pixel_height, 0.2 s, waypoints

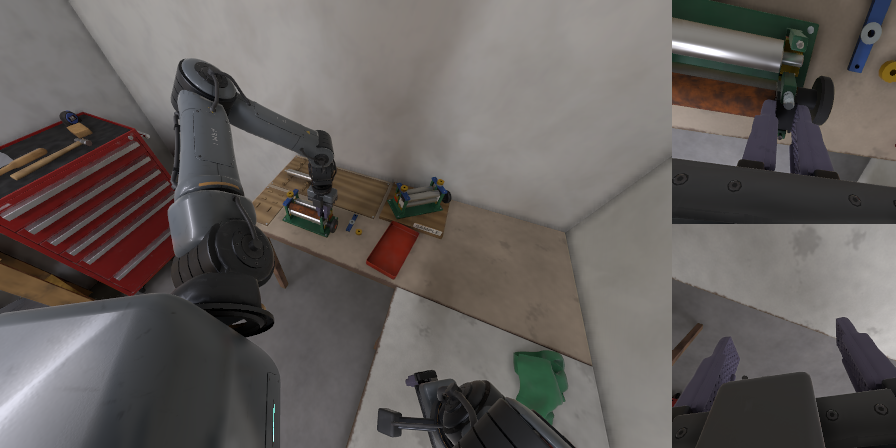R 154 511 -28, 0 100 0, 15 0 -99, 94. L -47 650 557, 0 100 0, 91 0 -41, 17. Base. Head 82 52. Camera 754, 0 79 61, 100 0 0

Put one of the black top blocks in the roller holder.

L323209123500500500483 B500500500 E499500
